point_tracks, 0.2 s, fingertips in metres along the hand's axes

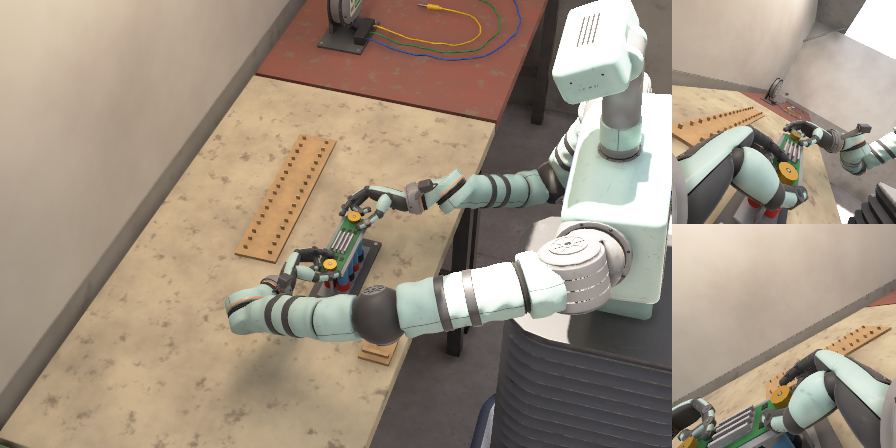R 32 -11 1860, -74 64 -22, -63 -54 55, 23, tips 13 15 104, 13 64 105, 5 37 62. L -8 76 1779, 95 -2 32, 24 69 -69, 22, tips 13 -15 105, 13 -63 105, 6 -36 62. Base. Camera 1422, -5 -70 -71
0: (395.5, 179.3, 1.887)
1: (358.4, 223.5, 1.849)
2: (344.5, 211.9, 1.872)
3 thumb: (0.013, 0.015, 0.104)
4 index: (0.013, 0.064, 0.105)
5 middle: (0.005, 0.037, 0.062)
10: (269.0, 265.3, 1.741)
11: (333.6, 271.4, 1.764)
12: (328.2, 255.3, 1.793)
13 thumb: (0.013, -0.015, 0.105)
14 index: (0.013, -0.063, 0.105)
15 middle: (0.006, -0.036, 0.062)
base: (0.000, 0.000, 0.000)

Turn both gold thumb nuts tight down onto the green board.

0: (395.5, 179.3, 1.887)
1: (358.4, 223.3, 1.849)
2: (344.8, 211.9, 1.872)
5 middle: (0.005, 0.036, 0.062)
10: (269.3, 265.7, 1.740)
11: (333.9, 271.8, 1.763)
12: (328.5, 255.8, 1.792)
14 index: (0.013, -0.064, 0.105)
15 middle: (0.006, -0.037, 0.062)
base: (0.000, 0.000, 0.001)
